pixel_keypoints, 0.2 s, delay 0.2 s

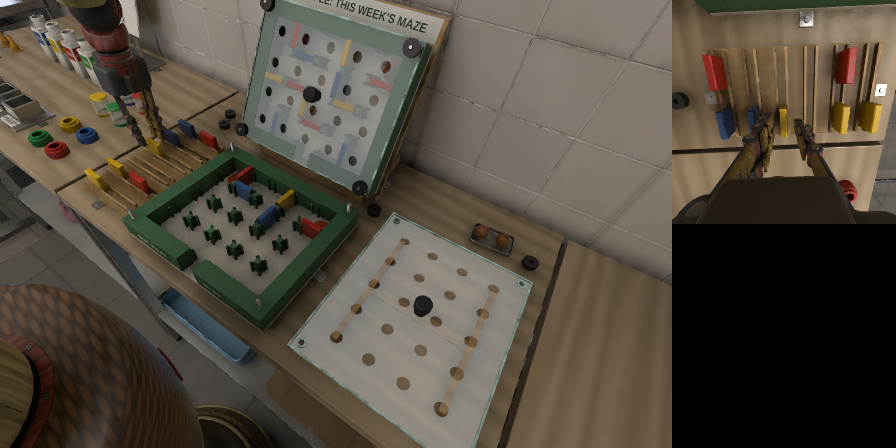R -464 -223 854, -5 66 75, -57 60 -56, 32. Base. Camera 1453, 5 -65 -76

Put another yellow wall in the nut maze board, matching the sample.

R296303510323364509306378509 B500500500
